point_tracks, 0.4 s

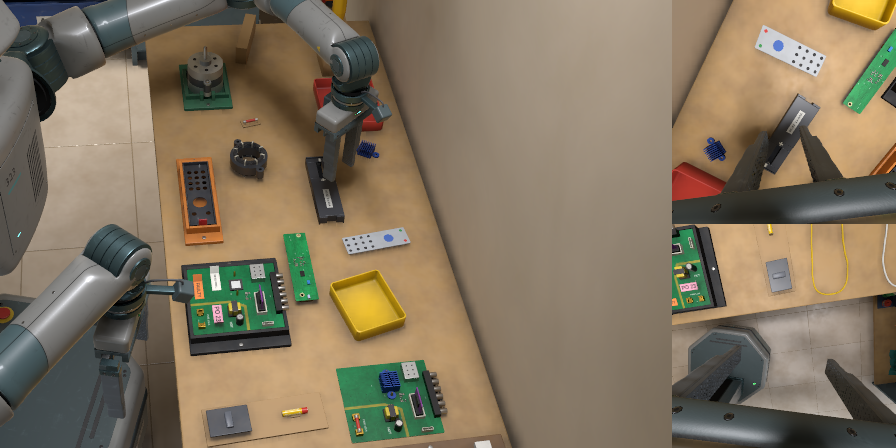R -307 217 1471, -10 67 74, -11 73 -68, 128. L 6 -112 1919, -10 68 73, -63 52 -57, 48. Camera 2207, 10 -67 -73
0: (122.9, 321.0, 1.383)
1: (139.7, 329.4, 1.521)
2: (114.9, 412.1, 1.421)
10: (344.8, 118.5, 1.831)
11: (327.0, 173.9, 1.899)
12: (349.0, 156.8, 1.938)

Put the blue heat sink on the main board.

0: (123.0, 320.9, 1.383)
1: (139.8, 329.4, 1.522)
2: (115.0, 412.1, 1.421)
10: (368.8, 85.0, 1.912)
11: (355.2, 141.2, 1.978)
12: (368.3, 121.6, 2.021)
